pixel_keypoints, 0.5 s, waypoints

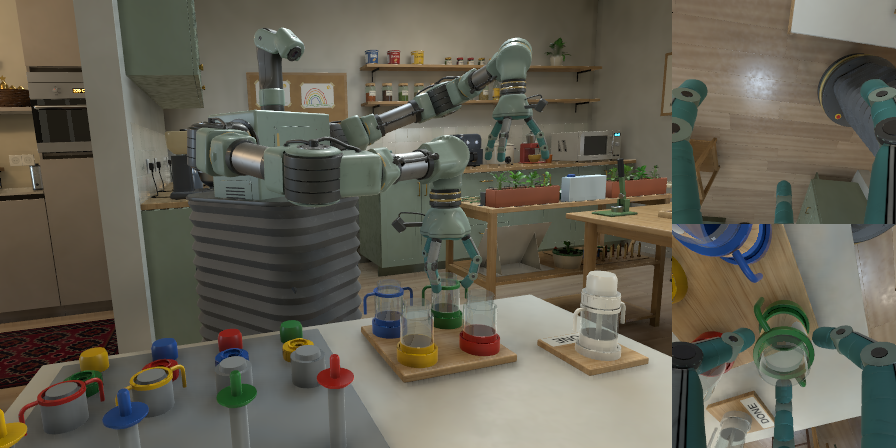R 217 113 883, 4 99 17, 61 -16 78, 61, tips 0 -39 146, 34 18 146, -33 19 147. L 446 -175 1131, 4 98 17, -60 16 -78, 142, tips 0 82 147, 71 -41 147, -71 -41 147. Base. Camera 373, -4 -98 -17

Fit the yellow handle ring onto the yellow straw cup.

R605474493596572490615556496t500499500i501501500m499500500 L674324500663398500682395500 B500500500
